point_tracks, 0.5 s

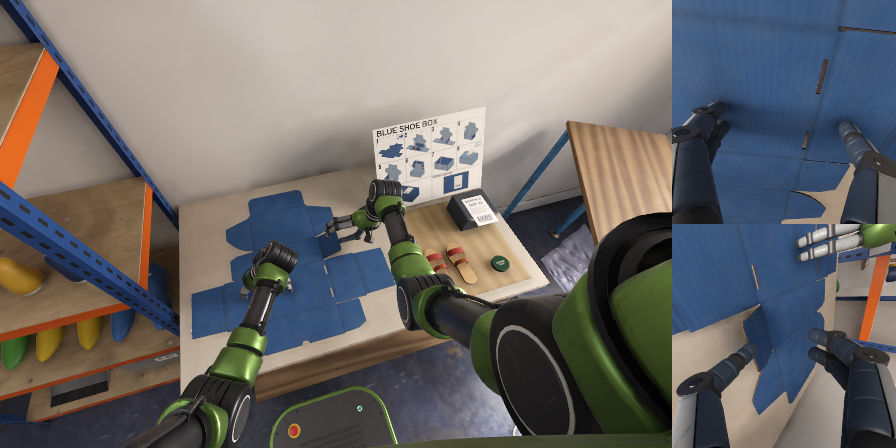R 0 38 998, -79 44 43, -59 -37 -72, 56, tips 0 -38 145, 12 34 146, -12 34 146. L -211 208 959, 0 47 88, -97 23 -13, 123, tips 0 71 145, 12 -69 147, -12 -68 146. Base. Head -16 56. Camera 928, 0 -56 -83
0: (366.1, 218.4, 0.946)
1: (341.7, 238.7, 1.025)
2: (327.8, 230.8, 0.971)
3: (0.000, -0.038, 0.145)
4: (0.012, 0.034, 0.146)
5: (-0.012, 0.034, 0.146)
10: (258.3, 278.1, 0.853)
11: (243.4, 296.3, 0.950)
12: (289.3, 284.5, 0.968)
13: (0.000, 0.071, 0.145)
14: (0.012, -0.069, 0.147)
15: (-0.012, -0.068, 0.146)
base: (0.000, 0.000, 0.000)
head: (-0.281, 0.977)

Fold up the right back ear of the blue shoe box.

0: (346.9, 219.2, 0.921)
1: (321.4, 239.4, 0.993)
2: (308.3, 231.7, 0.944)
3: (0.000, -0.031, 0.146)
10: (260.1, 279.8, 0.863)
11: (246.7, 296.9, 0.960)
12: (287.3, 286.6, 0.979)
13: (0.000, 0.062, 0.148)
14: (0.012, -0.063, 0.148)
base: (0.000, 0.000, 0.001)
head: (-0.279, 0.978)
